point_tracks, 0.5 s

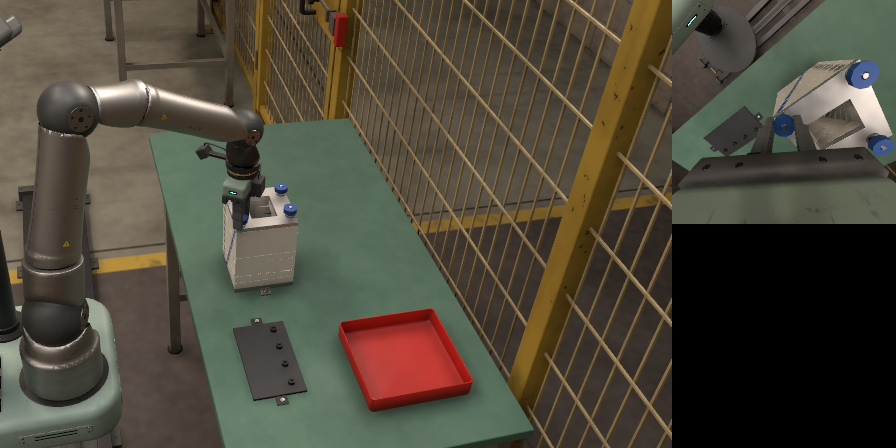R -201 -11 1755, -10 79 61, 24 -58 78, 27. Base. Camera 1281, 10 -79 -61
0: (241.6, 171.3, 1.681)
1: (236.3, 224.4, 1.736)
2: (243.7, 211.7, 1.773)
base: (0.000, 0.000, 0.000)

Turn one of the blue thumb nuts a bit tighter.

0: (241.5, 171.2, 1.681)
1: (236.6, 219.9, 1.748)
2: (243.4, 216.0, 1.761)
